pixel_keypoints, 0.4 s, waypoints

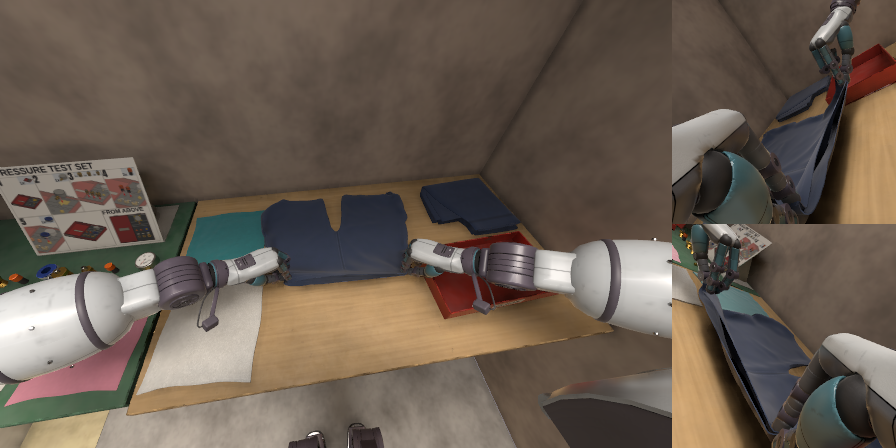R 206 129 659, -21 48 85, -75 -64 18, 0, tips 18 47 153, 25 64 155, 9 55 78. L -150 144 651, 30 40 86, -74 67 -5, 0, tips 20 -47 154, 31 -64 155, 6 -62 155. Base. Camera 696, 0 -64 -77

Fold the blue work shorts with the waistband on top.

R594582498573602498567595498t507531487i506470485m500500500 L421598498444612498449605498t505467486i497523489m501510495 B500500500
